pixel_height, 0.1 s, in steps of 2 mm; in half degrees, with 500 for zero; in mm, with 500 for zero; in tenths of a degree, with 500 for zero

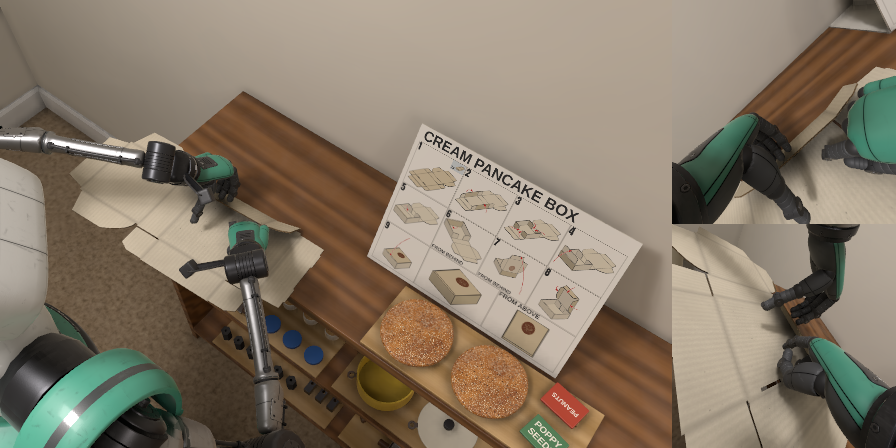R -186 1188 741, -2 99 15, -13 -16 98, 0, tips 33 78 94, 30 110 121, 5 40 64, -10 38 59, -22 37 55. L -231 1142 850, 0 100 0, -69 -1 -73, 68, tips 14 28 116, 20 -60 125, 3 -52 124, -12 -56 121, -28 -98 106. Base. Camera 1948, 0 82 57, 100 0 0

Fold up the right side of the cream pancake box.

R244257377497501499500i497493502m500500500r500500500l501500501 L222203396498500502508t500500500i500500500m502484506r500501500l500498499 B500500500
